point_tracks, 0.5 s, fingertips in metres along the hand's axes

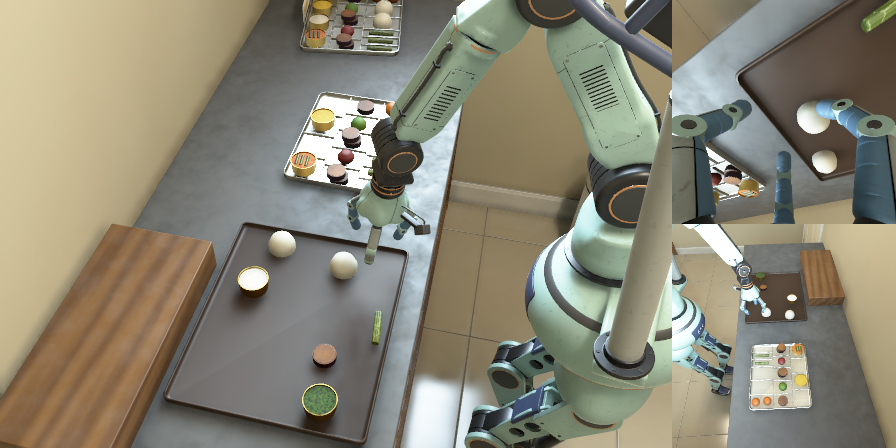R 73 27 1327, -10 61 79, -96 16 -25, 76, tips 0 -46 146, 40 23 147, -40 23 147. Base. Camera 1067, -1 -68 -73
0: (383.5, 196.9, 1.232)
1: (397.5, 233.1, 1.339)
2: (349.6, 241.7, 1.315)
3 thumb: (0.000, -0.046, 0.146)
4 index: (0.040, 0.023, 0.147)
5 middle: (-0.040, 0.023, 0.147)
base: (0.000, 0.000, 0.000)

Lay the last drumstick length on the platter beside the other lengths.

0: (383.0, 231.7, 1.179)
1: (389.4, 261.4, 1.294)
2: (348.3, 283.7, 1.248)
3 thumb: (0.000, -0.047, 0.146)
4 index: (0.041, 0.023, 0.147)
5 middle: (-0.039, 0.023, 0.147)
